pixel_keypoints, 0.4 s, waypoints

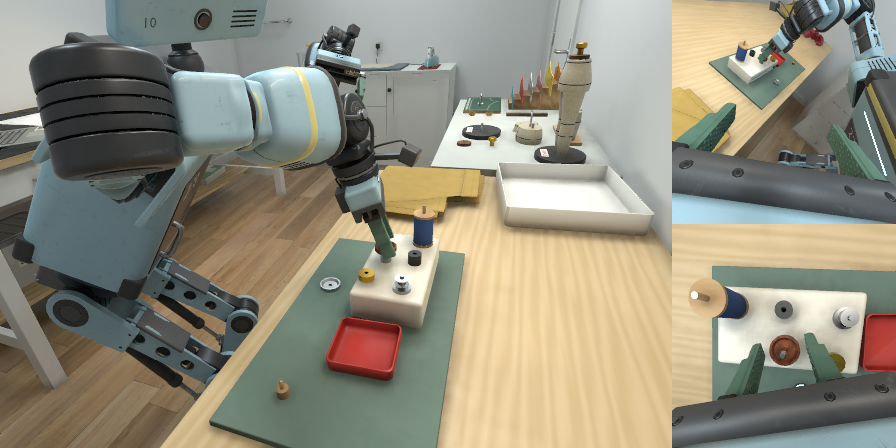R 83 28 645, 39 83 40, -7 46 -88, 49. L 0 -314 924, -3 80 -60, -97 -17 -17, 110. Camera 420, -6 -89 -45

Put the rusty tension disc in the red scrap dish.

R523429500549517475550531526 L500258500
